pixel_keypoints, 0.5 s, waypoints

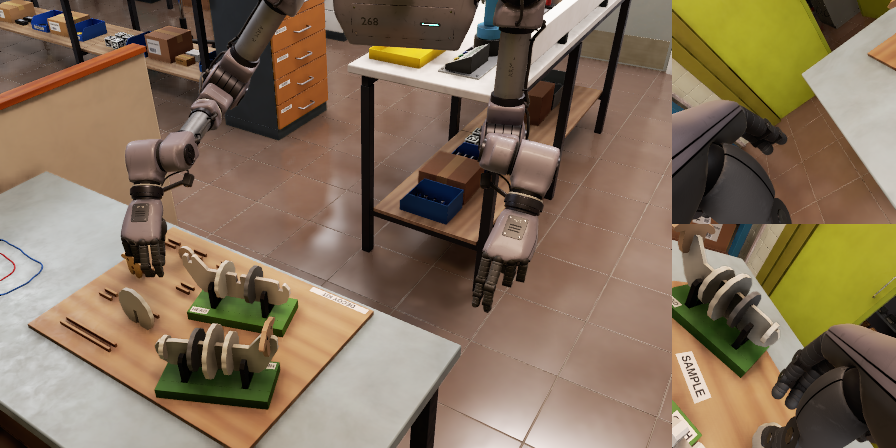R -363 86 1347, 4 86 51, -1 51 -86, 24, tips 15 27 125, 22 67 125, 5 66 125, -11 40 66, -27 38 59. L 279 107 1161, 0 85 53, 50 -46 73, 96, tips 15 12 123, 26 -105 124, 5 -106 125, -11 -40 66, -27 -38 60. Base. Camera 983, -3 -82 -56

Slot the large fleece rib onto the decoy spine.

R283506510302570510284589511t500500500i500501500m500501500r500500499l500500500 L664503500t500500500i500500500m500500500r500501501l500500500 B500500500
